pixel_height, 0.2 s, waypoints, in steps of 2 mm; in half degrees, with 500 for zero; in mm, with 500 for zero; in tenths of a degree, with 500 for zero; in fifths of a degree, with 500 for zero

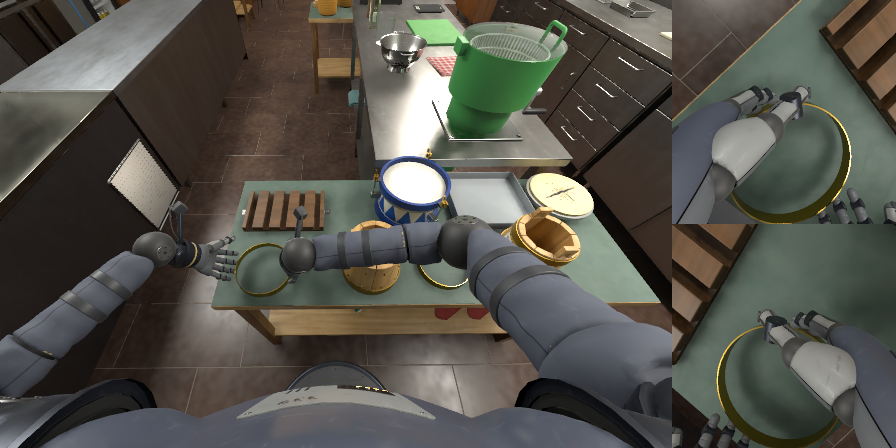R -183 627 325, -85 48 22, 52 81 26, 34, tips 69 88 86, 32 130 109, 5 143 112, -23 134 108, -46 110 96. L -258 625 328, 86 48 15, 50 -81 -30, 32, tips 69 -88 87, 32 -130 109, 5 -140 115, -22 -132 109, -46 -111 96. Base. Head 0 55. Camera 1529, 0 82 58, 100 0 0

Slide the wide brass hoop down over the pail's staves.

R267256453500499505485t500500500i500500500m499488508r504487509l500500500 L246255453500500496485t500500500i500500500m498510507r503511508 B500500500
